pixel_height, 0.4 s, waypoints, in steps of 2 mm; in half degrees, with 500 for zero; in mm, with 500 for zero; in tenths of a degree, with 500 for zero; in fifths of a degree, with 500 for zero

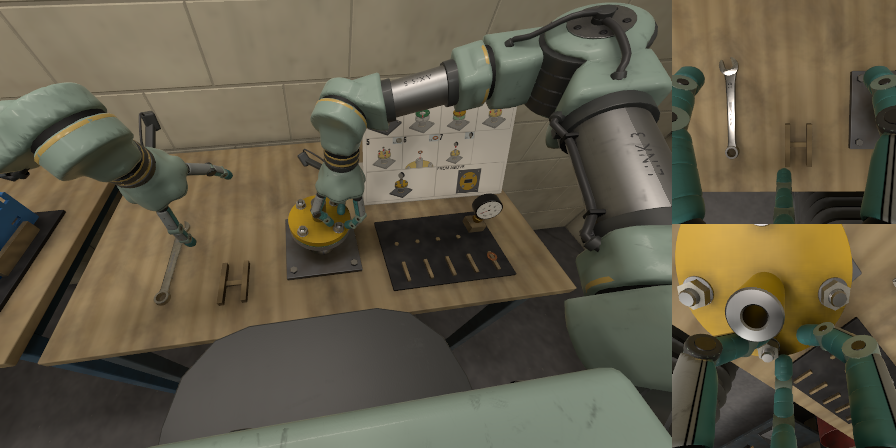R 9 437 361, 0 100 0, 92 1 39, 28, tips 0 -22 146, 19 11 146, -19 10 147. L -276 358 342, -7 88 47, 80 -23 55, 142, tips 0 82 147, 71 -41 147, -71 -41 147. Base. Head -8 52. Camera 1387, 0 79 62, 100 0 0

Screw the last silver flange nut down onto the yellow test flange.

R338224474500451500500t500501500i500500500m500500500 L188197515500500500499t500500500i500500500m501500500 B500500500
